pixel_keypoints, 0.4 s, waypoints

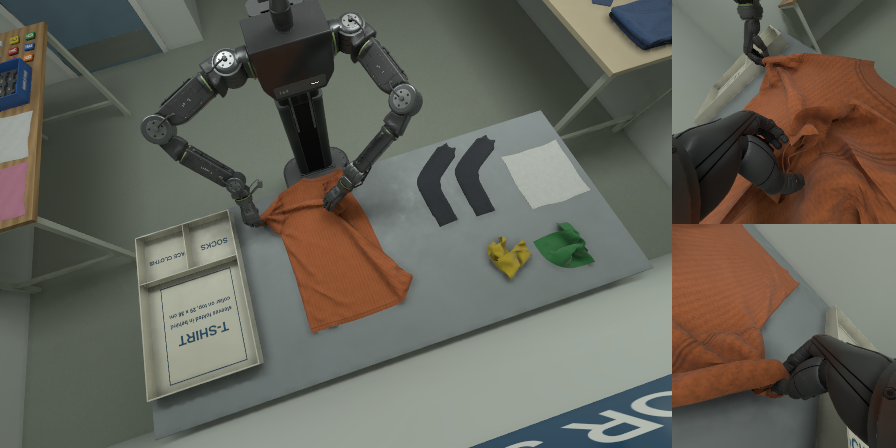R -317 -10 1253, 7 35 94, 31 88 -35, 0, tips 12 32 106, 18 44 106, 3 42 107, -11 38 102, -23 40 92. L -8 -94 1271, 7 35 93, 88 -46 10, 45, tips 13 -11 104, 18 -68 105, 3 -68 105, -11 -68 102, -23 -70 92. Base. Camera 1187, -7 -35 -93

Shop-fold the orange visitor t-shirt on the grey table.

R414478500t507546468i497474485m502483490r500501500l500500500 L496445499503460498492468500t500493500i500508500m500509500r500509500l500508500
